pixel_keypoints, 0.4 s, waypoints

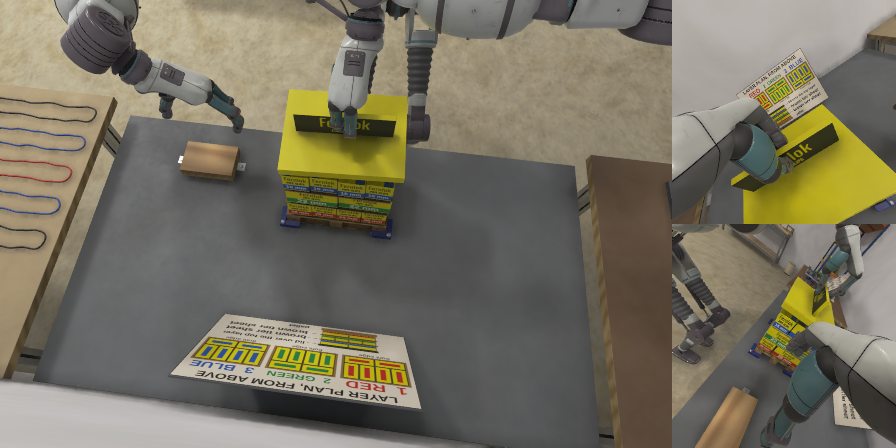R -289 -231 945, -1 38 92, 99 13 -5, 119, tips 21 -21 148, 30 136 150, 6 137 151. L 16 -202 855, -1 37 93, 13 -92 37, 6, tips 21 -42 153, 28 -69 154, 6 -68 154. Camera 1037, 1 -38 -93

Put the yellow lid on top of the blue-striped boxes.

R349285500t500500499i500500499m500499501 L509289512507346508505358510t503471488i500518493m501510495
